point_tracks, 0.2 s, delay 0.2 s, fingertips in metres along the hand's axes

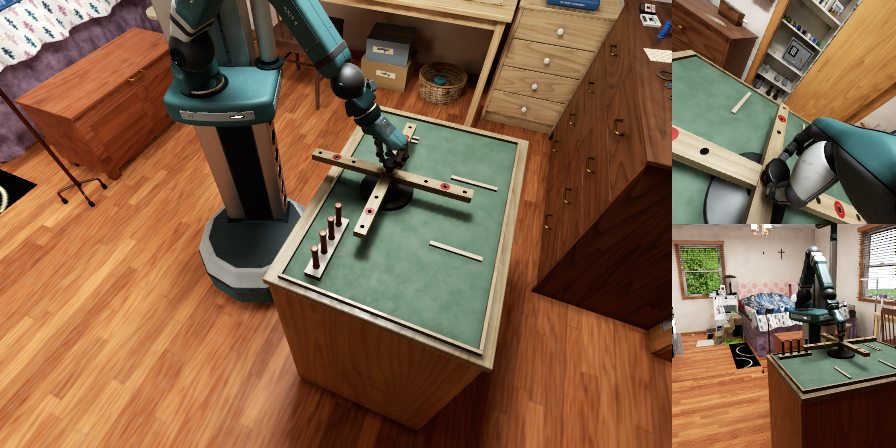R 142 -161 936, 8 53 84, 80 47 -38, 19, tips 12 22 124, 16 69 125, 7 44 63. Base. Camera 767, -1 -61 -79
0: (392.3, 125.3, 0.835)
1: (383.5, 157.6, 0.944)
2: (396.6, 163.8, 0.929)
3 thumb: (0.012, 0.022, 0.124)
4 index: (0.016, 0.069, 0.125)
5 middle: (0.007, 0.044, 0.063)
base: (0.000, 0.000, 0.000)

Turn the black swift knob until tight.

0: (383.5, 131.0, 0.832)
1: (386.1, 158.7, 0.942)
2: (392.8, 163.6, 0.931)
3 thumb: (0.020, 0.039, 0.121)
4 index: (0.017, 0.053, 0.121)
5 middle: (0.007, 0.045, 0.062)
